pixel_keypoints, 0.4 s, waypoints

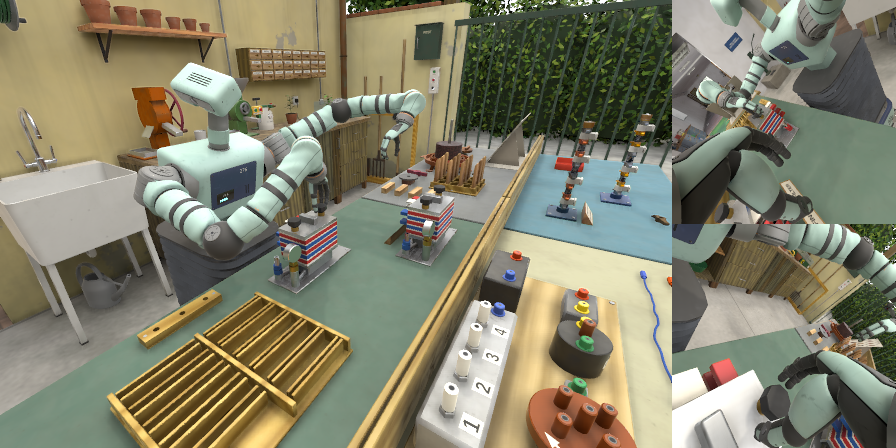R -48 -57 937, 3 90 43, 31 -42 85, 52, tips 13 7 104, 20 72 106, 5 72 105. L 204 -256 1164, 3 90 44, 75 -31 58, 48, tips 13 -9 104, 20 -70 105, 5 -70 105. Base. Camera 537, -3 -90 -44

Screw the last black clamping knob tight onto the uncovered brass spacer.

R481411500488475506479466495t500501500i500498500m500498500 L555346500560392503547398497t500500500m499499500 B500500500
